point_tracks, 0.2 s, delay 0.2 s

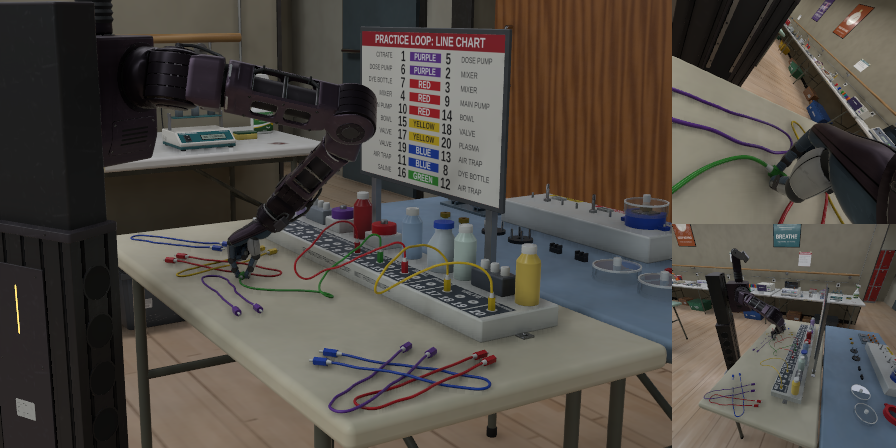R -191 99 1853, -6 96 28, -99 -10 12, 1, tips 13 29 104, 13 48 105, 5 38 53, -9 36 47, -18 35 42. Base. Camera 526, 0 -97 -22
0: (243.1, 215.0, 1.820)
1: (246.2, 272.2, 1.852)
2: (236.1, 271.1, 1.854)
3: (0.013, 0.029, 0.104)
4: (0.013, 0.048, 0.105)
5: (0.005, 0.038, 0.053)
6: (-0.009, 0.036, 0.047)
7: (-0.018, 0.035, 0.042)
base: (0.000, 0.000, 0.000)

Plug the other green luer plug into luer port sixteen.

0: (240.3, 219.6, 1.798)
1: (245.9, 272.8, 1.851)
2: (236.3, 271.7, 1.854)
3: (0.015, 0.037, 0.102)
4: (0.015, 0.039, 0.102)
base: (0.000, 0.000, 0.001)
